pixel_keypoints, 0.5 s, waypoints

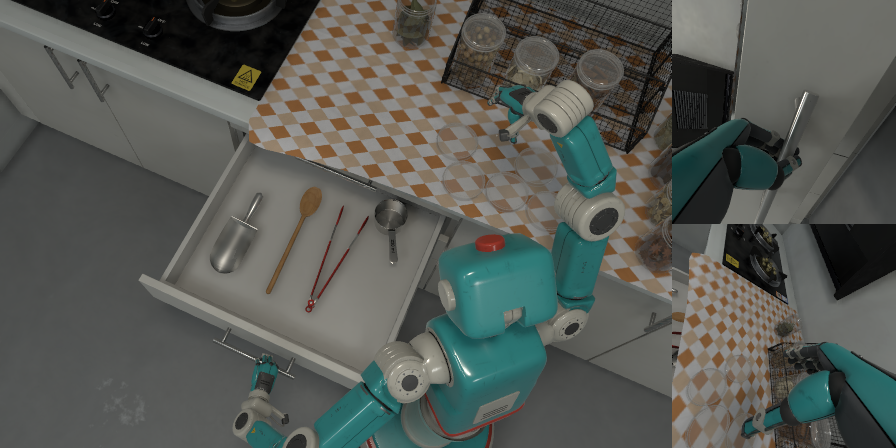R 274 -171 1015, -2 38 92, -35 -87 35, 63, tips 10 -8 81, 14 69 82, 3 70 83, -8 70 80, -19 69 68. L -148 312 1371, -14 -19 97, -39 91 12, 0, tips 11 -27 81, 14 -35 83, 2 -36 83, -9 -41 81, -18 -34 72. Camera 1417, 2 -38 -92

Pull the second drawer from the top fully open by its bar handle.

R687278500 L435744500429721501436695499t500513501i500487499m501486500r500492500l500486500
